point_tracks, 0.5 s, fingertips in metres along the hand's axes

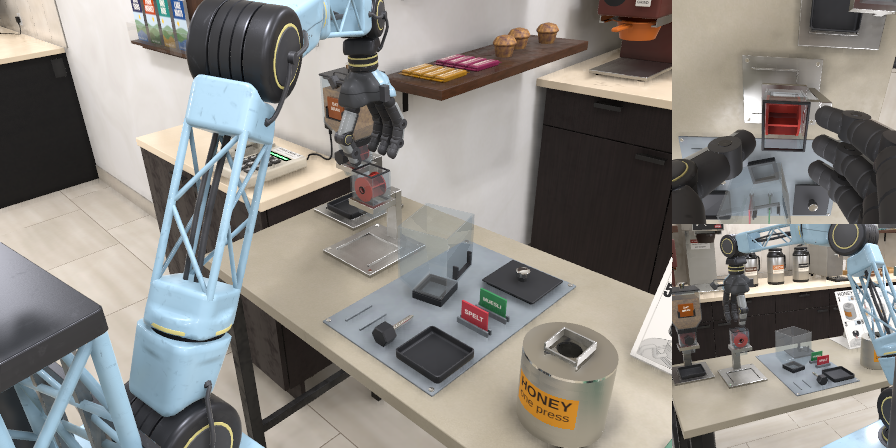R 71 -157 1256, 9 87 49, 76 -38 53, 54, tips 0 -40 176, 30 37 178, 0 38 178, -30 37 178. Base. Camera 697, -6 -88 -47
0: (364.4, 95.1, 1.197)
1: (355.4, 155.3, 1.236)
2: (380.6, 144.4, 1.276)
3 thumb: (0.000, -0.040, 0.176)
4 index: (0.030, 0.037, 0.178)
5 middle: (0.000, 0.038, 0.178)
6 ring: (-0.030, 0.037, 0.178)
base: (0.000, 0.000, 0.000)

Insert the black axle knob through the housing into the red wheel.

0: (364.3, 93.3, 1.196)
1: (352.0, 155.0, 1.230)
2: (383.4, 141.6, 1.280)
3 thumb: (0.000, -0.056, 0.180)
4 index: (0.030, 0.062, 0.181)
5 middle: (0.000, 0.054, 0.181)
6 ring: (-0.030, 0.062, 0.181)
